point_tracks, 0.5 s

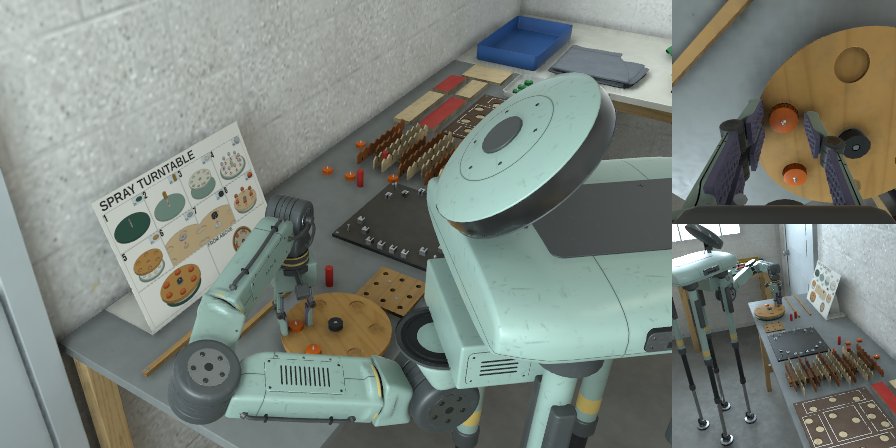R -79 188 1375, 1 83 56, 96 -17 24, 40. Base. Camera 992, -1 -83 -56
0: (291.9, 270.0, 1.308)
1: (279.9, 321.1, 1.368)
2: (309.5, 314.8, 1.382)
base: (0.000, 0.000, 0.000)

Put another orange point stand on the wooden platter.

0: (291.0, 254.9, 1.288)
1: (278.9, 307.4, 1.348)
2: (308.9, 301.1, 1.362)
